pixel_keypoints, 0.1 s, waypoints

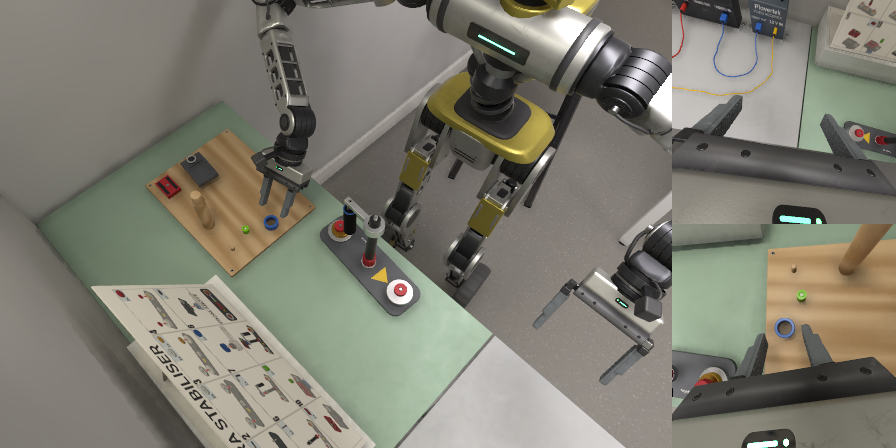R -140 -41 1106, -30 80 52, -84 -48 26, 48. L 371 194 762, -49 78 39, -70 -62 36, 110. Base. Camera 1004, 1 -49 -87

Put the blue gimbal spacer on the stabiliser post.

R452403503451482503427461503 L790601501699639501770729501 B500500500
